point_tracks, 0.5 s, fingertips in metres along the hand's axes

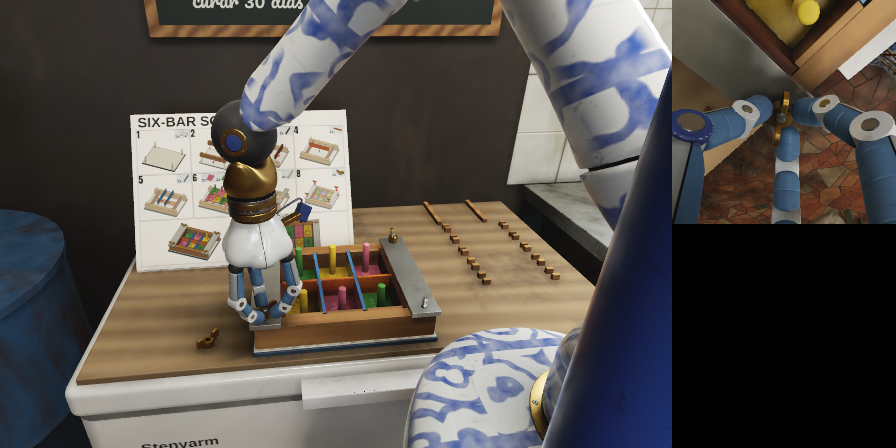R -101 118 622, 1 88 47, 38 44 -82, 15, tips 0 -18 147, 13 7 146, -11 9 146. Base. Camera 1336, 1 -89 -46
0: (255.0, 232.7, 0.565)
1: (260.5, 299.6, 0.637)
2: (266.6, 314.3, 0.608)
3 thumb: (0.000, -0.018, 0.147)
4 index: (0.013, 0.007, 0.146)
5 middle: (-0.011, 0.009, 0.146)
base: (0.000, 0.000, 0.000)

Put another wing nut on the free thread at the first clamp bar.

0: (253.3, 230.6, 0.570)
1: (270.4, 300.5, 0.635)
2: (252.4, 311.2, 0.614)
3 thumb: (0.000, -0.016, 0.147)
4 index: (0.012, 0.008, 0.146)
5 middle: (-0.013, 0.003, 0.147)
